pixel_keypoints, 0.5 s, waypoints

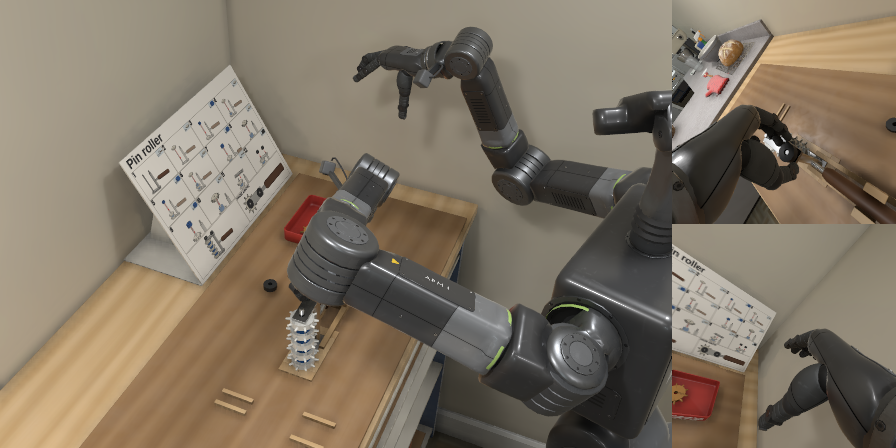R 89 -255 1510, -31 55 78, -72 -67 19, 96, tips 15 -12 123, 21 106 124, 4 106 125, -13 107 122, -28 104 102. L -36 108 1345, -1 76 65, 81 -37 46, 32, tips 15 -23 124, 24 -70 125, 6 -70 125, -10 -40 66, -21 -39 60. Base. Camera 1100, 1 -77 -64

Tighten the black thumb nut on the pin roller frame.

R566240500t500500500i500500500r500500500 L479512500481574506478605493t500500500i500500500m500500500r500500499l500500500 B500500500
